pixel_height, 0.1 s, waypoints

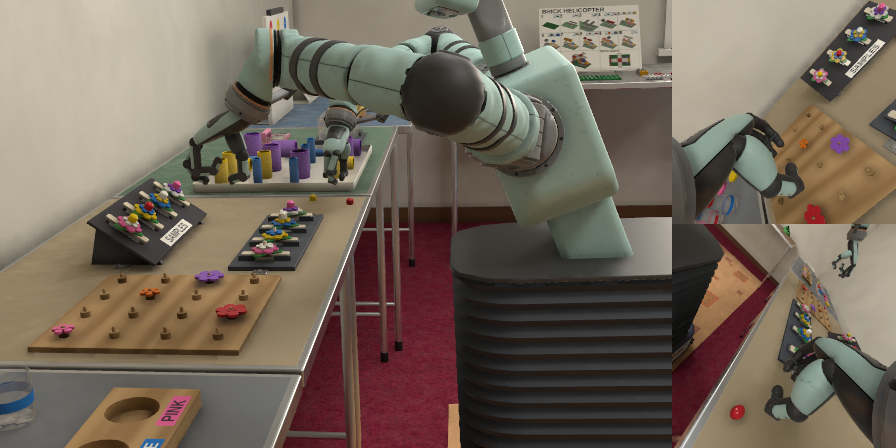R -15 401 1692, -1 100 -1, -38 -1 -92, 13, tips 14 21 91, 15 57 91, 5 37 62. L -178 280 1199, 0 100 0, 99 0 -15, 16, tips 14 -20 91, 14 -59 91, 6 -36 63. Base. Camera 453, -1 28 96, 100 4 0

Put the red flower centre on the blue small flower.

R347188032502502499501t501500500i500500500m500500500 L217185172500500500501t500500500i500500500m500500500 B501500500
